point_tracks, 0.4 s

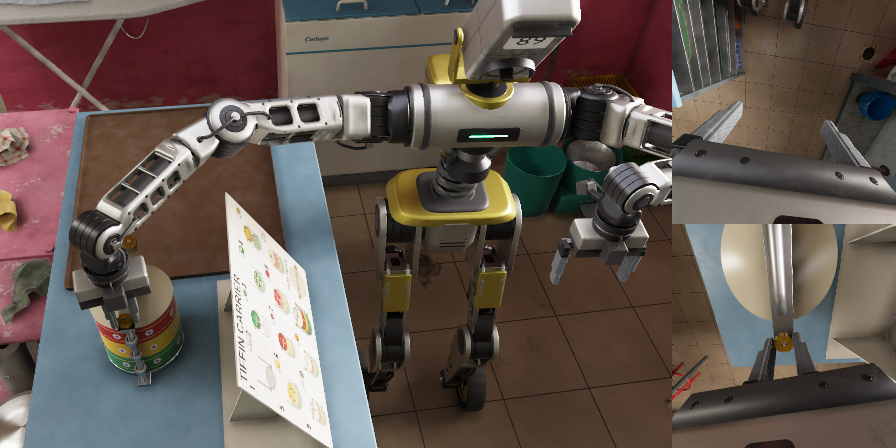R -362 160 1183, -2 69 73, 94 -23 25, 25. L 441 88 1205, -3 69 73, 100 -3 7, 110. Base. Camera 1189, 3 -69 -73
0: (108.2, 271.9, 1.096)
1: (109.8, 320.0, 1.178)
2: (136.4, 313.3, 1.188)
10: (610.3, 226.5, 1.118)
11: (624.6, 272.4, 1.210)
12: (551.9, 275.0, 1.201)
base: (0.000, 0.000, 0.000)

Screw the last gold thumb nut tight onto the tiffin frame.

0: (108.0, 271.6, 1.096)
1: (118.0, 314.9, 1.185)
2: (128.3, 318.3, 1.181)
10: (610.2, 226.3, 1.119)
11: (624.6, 272.3, 1.210)
12: (551.9, 274.8, 1.201)
